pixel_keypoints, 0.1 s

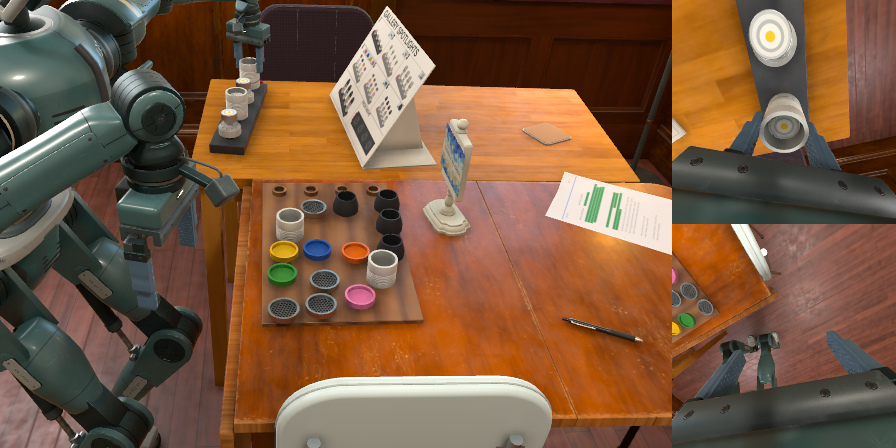R -199 50 806, -4 81 58, -20 56 -80, 110. L -241 -440 1885, -4 81 59, -91 -28 32, 54. Base. Camera 838, 5 -81 -58

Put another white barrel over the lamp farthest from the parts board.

R322433500 L412201500398261498429267503 B500500500
